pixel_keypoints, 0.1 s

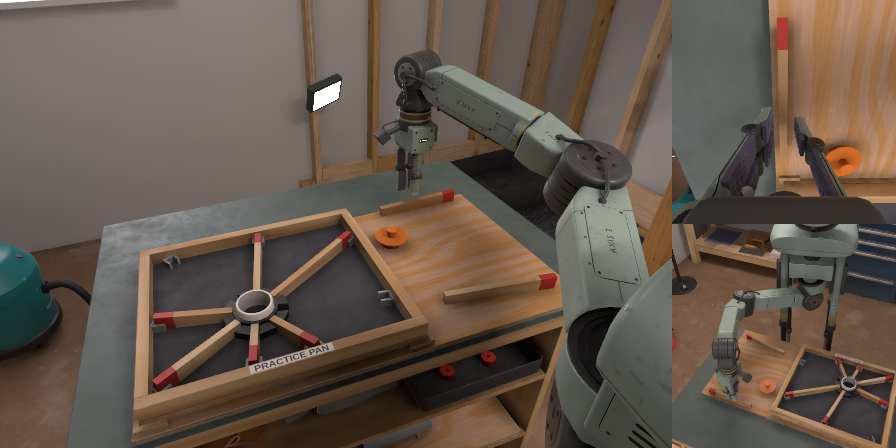R 164 -86 977, 3 84 55, 32 51 -80, 25. Base. Camera 545, -3 -84 -55

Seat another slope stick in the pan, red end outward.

R577365501569434501578447501 B500500500
